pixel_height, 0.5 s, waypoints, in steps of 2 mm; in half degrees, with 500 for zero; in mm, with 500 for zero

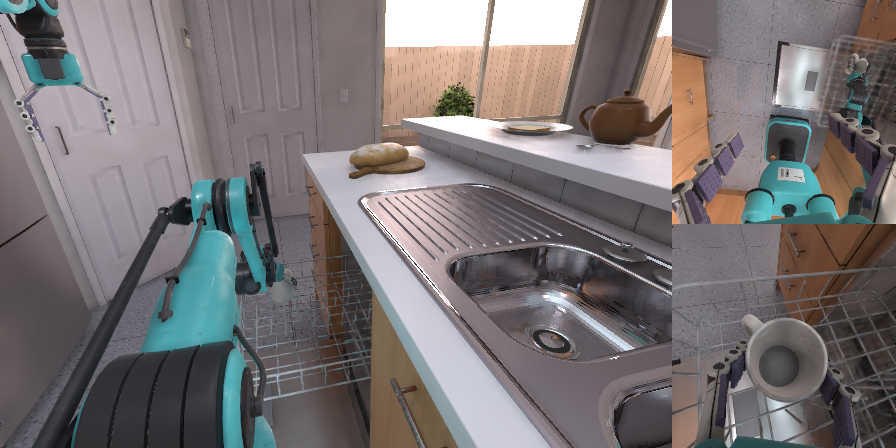R -210 654 972, 14 76 63, 98 0 -22, 76. L -563 99 723, 0 100 0, 85 0 53, 116. Camera 1240, -1 40 91, 100 3 0

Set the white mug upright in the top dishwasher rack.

R282288282500500500490 L081148559
